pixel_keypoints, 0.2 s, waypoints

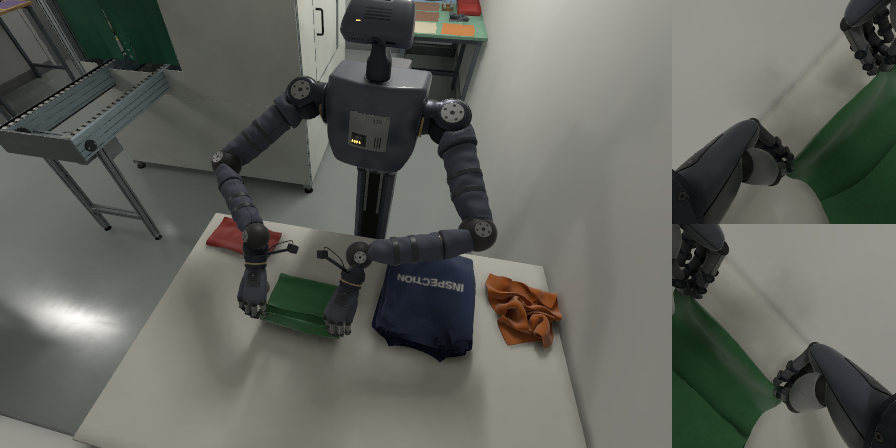R -210 252 921, -4 79 61, 2 61 -79, 0, tips 16 39 124, 22 52 126, 3 49 125, -12 47 122, -27 49 110. L -7 287 889, -4 79 61, 45 -53 72, 0, tips 15 -41 124, 21 -54 127, 4 -48 125, -13 -47 122, -27 -49 109. Base. Camera 1767, -1 -66 -75

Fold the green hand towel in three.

R424575512429616507428624507t503533483i496479490m502492495r500501500 L500598511499639507496647506t504466482i498522490m501508496r500499500l500499500
